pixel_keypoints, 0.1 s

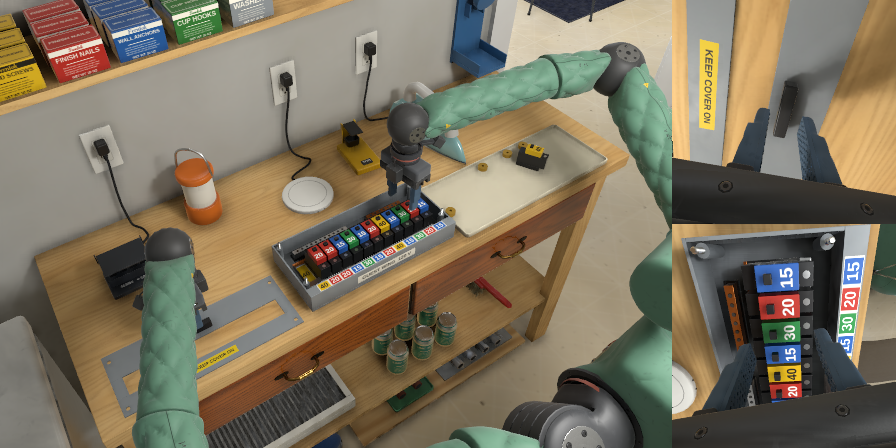R 155 -62 1376, 3 70 72, 67 52 -53, 56. L -297 194 1235, 4 69 72, -53 -60 60, 28. Base. Camera 1066, -3 -69 -72

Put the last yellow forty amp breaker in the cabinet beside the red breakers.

R591384518575433516600455518 L345584500353626500362649500 B500500500
